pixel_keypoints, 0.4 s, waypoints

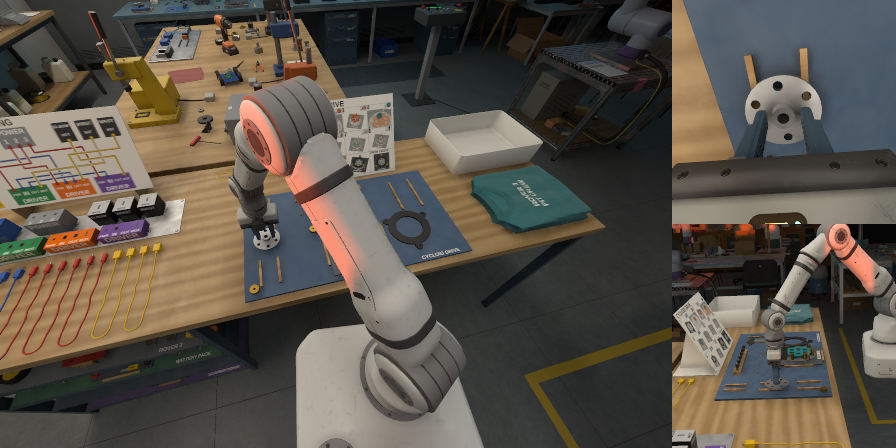R -232 35 814, 0 62 79, 98 -17 13, 36. Base. Head -6 52. Camera 708, 0 -62 -79

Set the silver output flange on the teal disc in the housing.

R421482508422518508438514507 B500500500
